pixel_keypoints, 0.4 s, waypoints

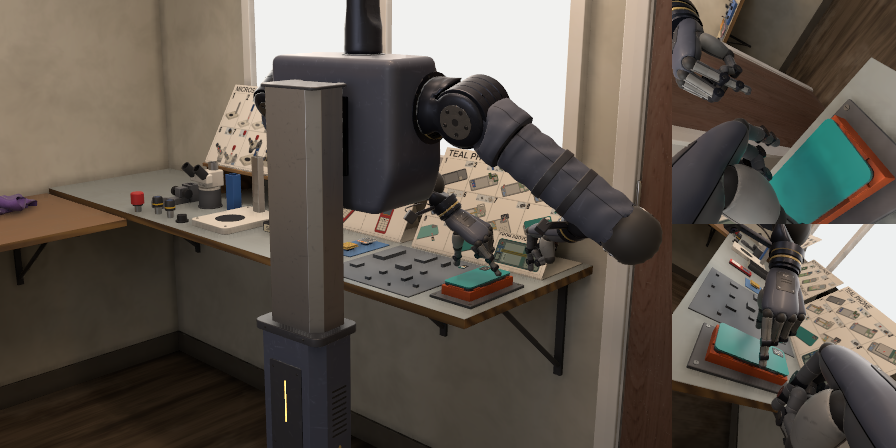R 429 92 1839, -12 84 53, -39 -53 75, 0, tips 21 44 80, 17 48 125, 6 43 74, -10 40 66, -22 39 60. L 328 100 1963, 26 85 46, -69 -16 70, 72, tips 15 12 123, 15 -105 123, 6 -44 74, -10 -41 66, -21 -39 59. Base. Camera 1479, -1 -97 -25

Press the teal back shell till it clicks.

R703490506692563506687556506t500500500i500500500m500500500r500500500l500499501 L630492507624553504653562511t500489501i500511502m500500499r500500500l499500499 B500500500
